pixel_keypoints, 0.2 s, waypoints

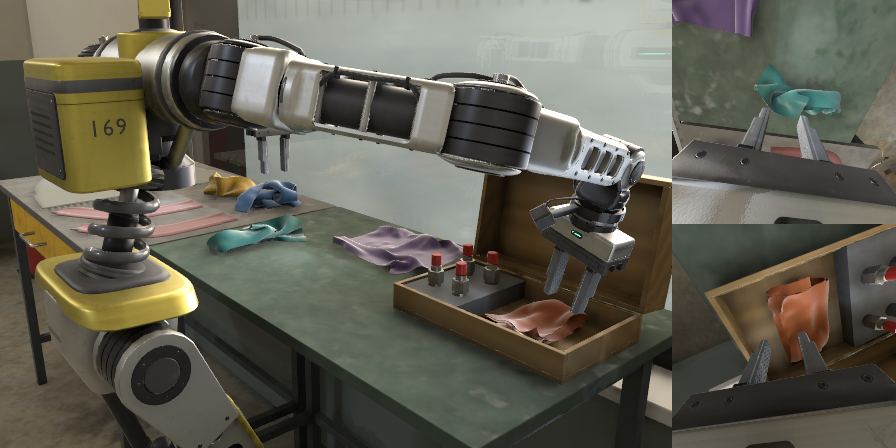R 332 103 925, -13 87 48, -50 -47 73, 40. L -137 -128 1427, 1 96 28, -83 16 -54, 40. Base. Camera 1207, -1 -96 -28

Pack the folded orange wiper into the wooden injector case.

R750498505742624503709591503 L436333500 B500500500
